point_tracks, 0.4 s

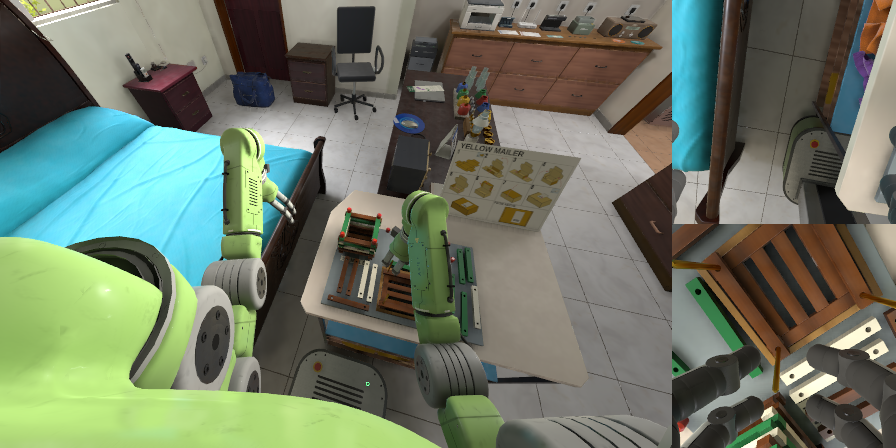R 191 117 690, 0 58 82, -74 55 -39, 28, tips 19 -22 146, 18 22 146, -18 22 146, -18 -22 147. L -213 -32 719, 0 58 81, 100 8 -5, 126, tips 18 74 147, 18 -74 147, -18 -74 147, -18 74 147. Base. Camera 781, 0 -58 -81
0: (407.4, 241.2, 0.592)
1: (401.9, 256.4, 0.700)
2: (392.0, 265.9, 0.681)
3: (0.019, -0.022, 0.146)
4: (0.018, 0.022, 0.146)
5: (-0.018, 0.022, 0.146)
6: (-0.018, -0.022, 0.147)
10: (258.1, 186.5, 0.621)
11: (291.0, 214.8, 0.715)
12: (246.4, 211.5, 0.723)
13: (0.018, 0.074, 0.147)
14: (0.018, -0.074, 0.147)
15: (-0.018, -0.074, 0.147)
16: (-0.018, 0.074, 0.147)
base: (0.000, 0.000, 0.000)

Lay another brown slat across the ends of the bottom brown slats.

0: (385.0, 241.9, 0.591)
1: (384.5, 259.1, 0.694)
2: (370.9, 264.9, 0.682)
3: (0.019, -0.021, 0.146)
5: (-0.018, 0.022, 0.147)
6: (-0.018, -0.022, 0.146)
10: (258.2, 186.4, 0.621)
11: (291.1, 214.8, 0.715)
12: (246.5, 211.5, 0.723)
